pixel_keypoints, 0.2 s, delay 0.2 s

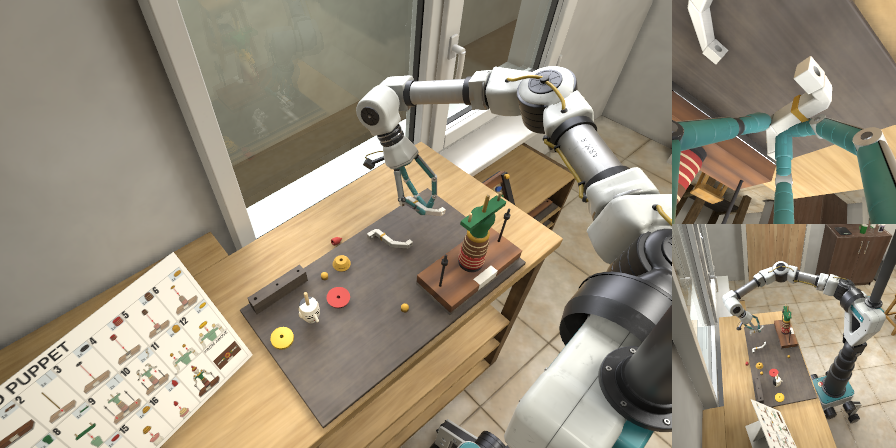R 232 -45 1166, 48 76 45, 58 -65 49, 5, tips 0 -19 198, 4 1 199, -3 2 199. Base. Camera 950, -7 -64 -76

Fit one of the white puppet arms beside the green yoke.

R570418464583486459597473452t500516495i475486487m525486487
